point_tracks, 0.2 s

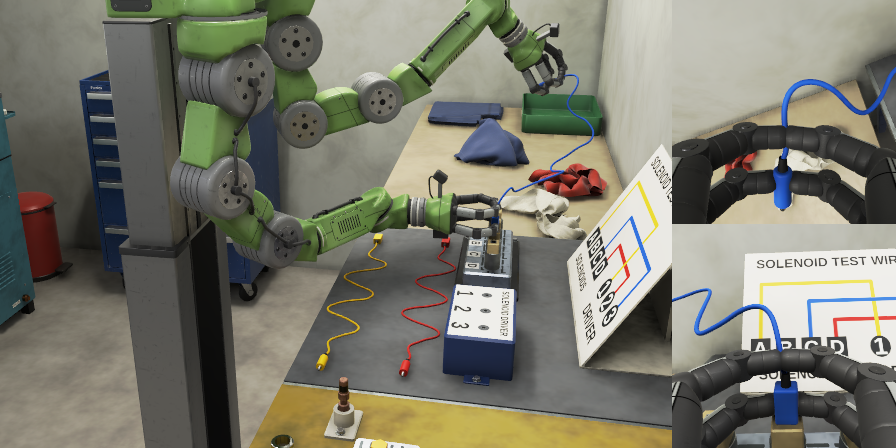R 328 -16 1532, 98 5 -21, -21 37 -91, 0, tips 18 -7 130, 18 4 130, -18 14 129, -18 -12 129. L 499 -317 1741, 70 59 39, -33 76 -55, 0, tips 18 5 128, 18 -4 128, -18 -12 128, -18 11 128. Base. Camera 682, -1 -93 -37
0: (439.7, 212.1, 1.557)
1: (500.6, 213.4, 1.541)
2: (500.4, 217.0, 1.523)
3: (0.018, -0.007, 0.130)
4: (0.018, 0.004, 0.130)
5: (-0.018, 0.014, 0.129)
6: (-0.018, -0.012, 0.129)
10: (524.4, 46.0, 1.694)
11: (555.9, 85.2, 1.736)
12: (557.4, 79.3, 1.747)
13: (0.018, 0.005, 0.128)
14: (0.018, -0.004, 0.128)
15: (-0.018, -0.012, 0.128)
16: (-0.018, 0.011, 0.128)
base: (0.000, 0.000, 0.000)

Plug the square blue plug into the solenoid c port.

0: (439.1, 219.7, 1.562)
1: (499.8, 222.0, 1.546)
2: (499.6, 225.7, 1.528)
3: (0.018, 0.015, 0.111)
4: (0.018, -0.028, 0.098)
5: (-0.018, -0.019, 0.102)
6: (-0.018, 0.019, 0.102)
10: (525.3, 46.2, 1.695)
11: (556.7, 85.6, 1.737)
12: (558.3, 79.7, 1.748)
13: (0.018, -0.014, 0.112)
14: (0.018, 0.027, 0.101)
15: (-0.018, 0.019, 0.103)
16: (-0.018, -0.020, 0.103)
